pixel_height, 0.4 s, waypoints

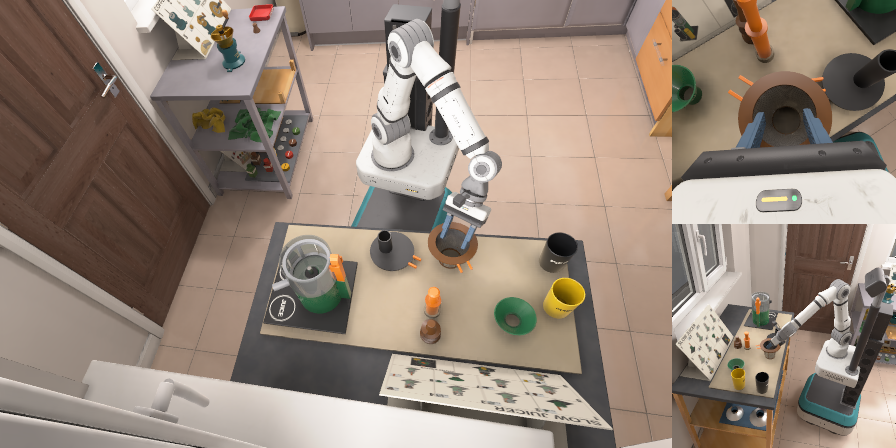R 172 1037 587, -34 83 -45, -79 0 61, 54. Camera 1153, -13 83 54, 99 16 0

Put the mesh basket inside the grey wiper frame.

R452242103501500499519
